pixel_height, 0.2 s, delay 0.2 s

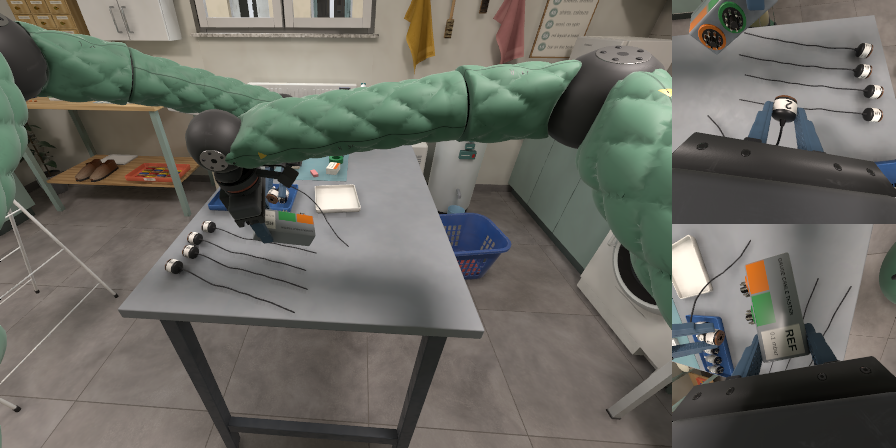R -139 344 493, 14 93 33, 14 31 -94, 55. L -153 366 664, -10 79 -61, -93 15 34, 31. Camera 502, 0 57 82, 100 0 0

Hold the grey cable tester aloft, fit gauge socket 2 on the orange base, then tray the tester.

R265223159500500500490 L289187162501466490470
